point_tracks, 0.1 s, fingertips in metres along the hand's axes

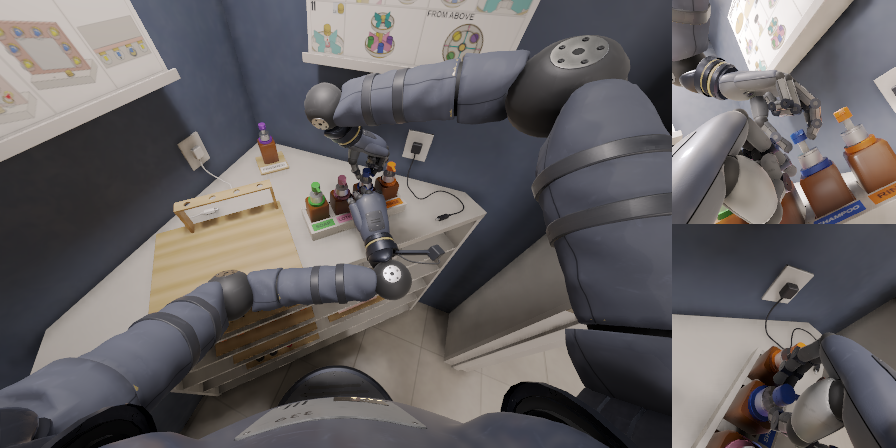R 76 -134 592, 3 61 79, 91 -35 23, 24, tips 12 27 123, 22 67 125, 7 66 125, -10 43 57, -22 41 52. L 77 -64 572, -11 -35 93, 18 91 37, 0, tips 21 -44 80, 18 -48 124, 6 -44 74, -10 -41 66, -22 -39 60. Camera 1394, 0 -62 -78
0: (368.3, 127.1, 0.497)
1: (356.8, 173.6, 0.587)
2: (371.9, 168.5, 0.597)
3 thumb: (0.012, 0.027, 0.123)
4 index: (0.022, 0.067, 0.125)
5 middle: (0.007, 0.066, 0.125)
6 ring: (-0.010, 0.043, 0.057)
7 little: (-0.022, 0.041, 0.052)
10: (380.1, 212.4, 0.460)
11: (366.7, 201.2, 0.576)
12: (365.6, 193.5, 0.568)
13 thumb: (0.021, -0.044, 0.080)
14 index: (0.018, -0.048, 0.124)
15 middle: (0.006, -0.044, 0.074)
16 ring: (-0.010, -0.041, 0.066)
17 little: (-0.022, -0.039, 0.060)

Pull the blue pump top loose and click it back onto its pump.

0: (370.4, 119.7, 0.486)
1: (356.1, 168.9, 0.573)
2: (374.5, 163.1, 0.586)
3 thumb: (0.014, 0.023, 0.124)
4 index: (0.022, 0.071, 0.125)
5 middle: (0.007, 0.070, 0.125)
6 ring: (-0.010, 0.041, 0.063)
7 little: (-0.021, 0.039, 0.057)
10: (380.1, 212.7, 0.460)
11: (366.7, 201.4, 0.575)
12: (365.7, 193.8, 0.568)
14 index: (0.017, -0.047, 0.124)
15 middle: (0.006, -0.043, 0.075)
16 ring: (-0.010, -0.040, 0.067)
17 little: (-0.022, -0.039, 0.059)
